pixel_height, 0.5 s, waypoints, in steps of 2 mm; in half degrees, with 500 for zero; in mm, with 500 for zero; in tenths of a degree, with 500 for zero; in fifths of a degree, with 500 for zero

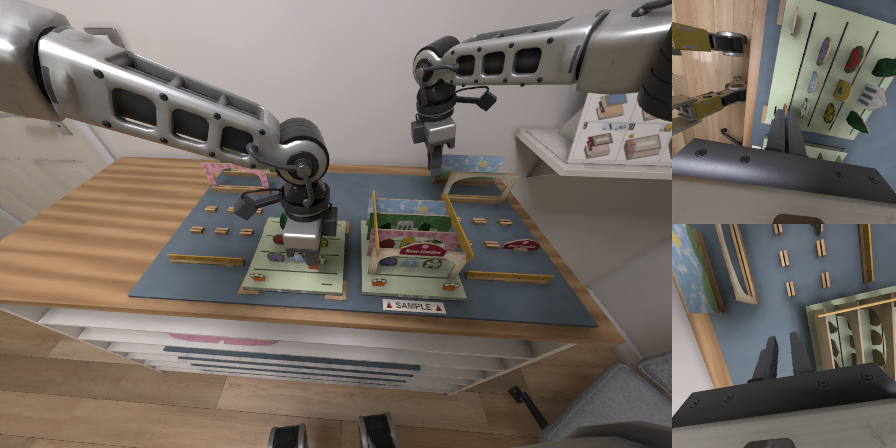R 228 283 458, 27 96 -2, -7 0 -100, 18. L -44 339 244, -1 100 0, 7 0 100, 2. Base. Head -6 46. Camera 1300, 0 72 70, 100 0 0

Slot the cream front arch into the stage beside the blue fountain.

R476159507499500485500 L324272464500500499498 B500500500
